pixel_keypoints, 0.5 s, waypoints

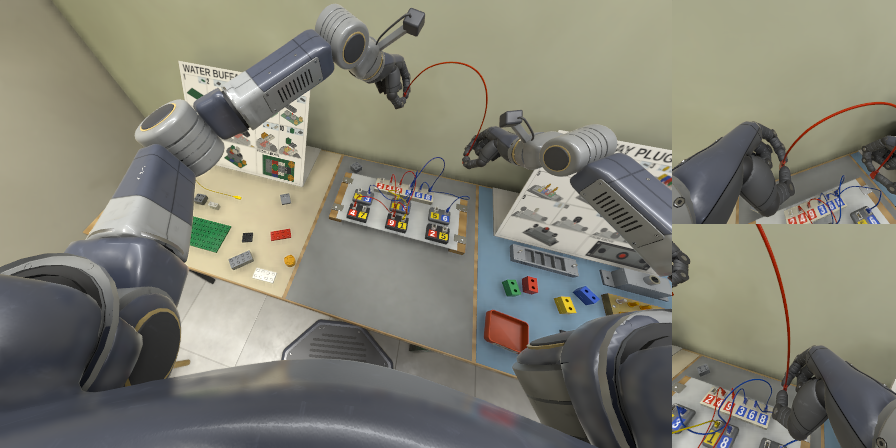R 327 -169 601, -41 25 87, 34 -85 41, 1, tips 18 34 107, 19 55 108, 6 45 63, -10 43 56, -22 42 51. L 162 -288 553, 52 51 68, -30 86 -42, 0, tips 17 -35 106, 21 -54 107, 7 -45 63, -10 -43 56, -22 -42 51. Base. Camera 670, 0 -49 -87

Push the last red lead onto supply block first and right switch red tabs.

R674359503625403505625399500t500504498i501495497m500499501r501499501l500500500 L547240504565322501568312506t502493497i500507496m500500501r501501500l500500500 B499500500
